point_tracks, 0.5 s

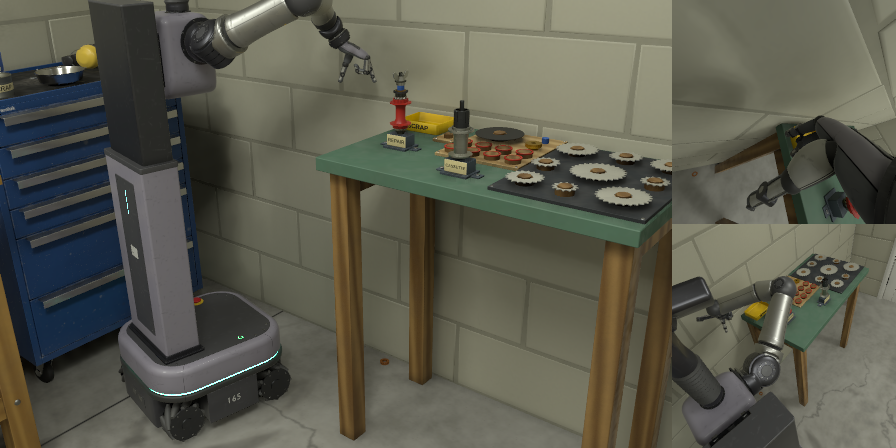R 64 -418 2086, 0 91 42, 100 0 -2, 60, tips 12 -11 103, 13 87 104, 5 37 63, -8 34 56. Base. Camera 1390, -3 -92 -38
0: (357.4, 36.1, 2.035)
1: (343.2, 78.3, 2.086)
2: (370.8, 78.3, 2.085)
3: (0.012, -0.011, 0.103)
4: (0.013, 0.087, 0.104)
5: (0.005, 0.037, 0.063)
6: (-0.008, 0.034, 0.056)
base: (0.000, 0.000, 0.000)

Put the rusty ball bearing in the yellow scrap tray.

0: (365.6, 78.1, 2.094)
1: (353.0, 117.8, 2.153)
2: (379.8, 117.9, 2.143)
3: (0.012, -0.011, 0.104)
4: (0.013, 0.089, 0.104)
